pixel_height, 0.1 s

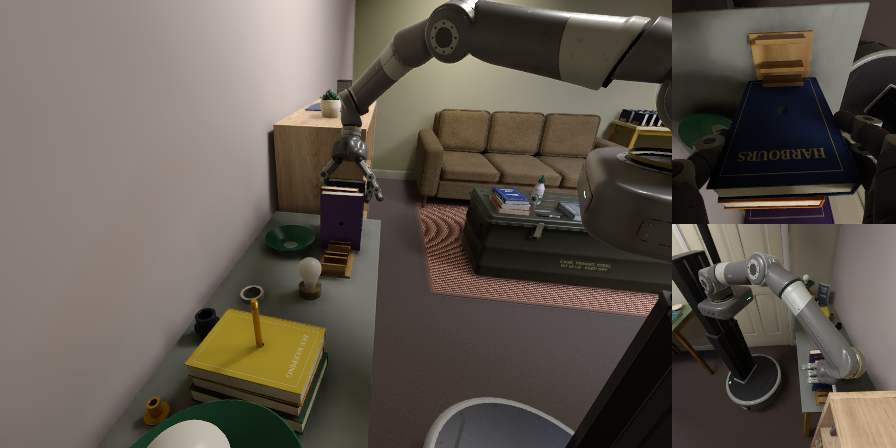R 39 377 924, -6 93 -37, 97 -3 -24, 108, tips 0 -67 176, 30 62 178, 0 65 178, -30 108 170. Base. Camera 510, 1 46 89, 100 -2 0

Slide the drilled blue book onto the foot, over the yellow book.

R345193136500500500485t500533498i500473498m500469498r500493504 B500500500
